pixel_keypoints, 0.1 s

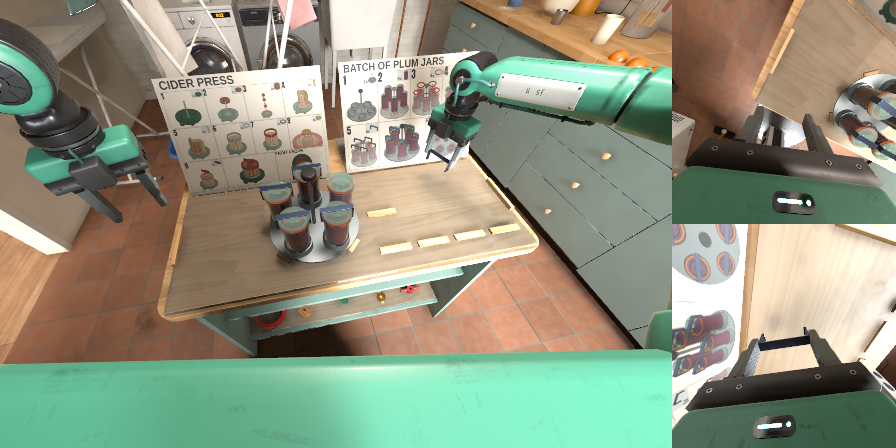R 288 -189 688, 0 60 80, 58 65 -49, 71. L -328 -30 412, 0 60 80, 85 -41 32, 57. Camera 541, 0 -60 -80

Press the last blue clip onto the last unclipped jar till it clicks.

R607333467581388460602405483 L243379500327458500276486500
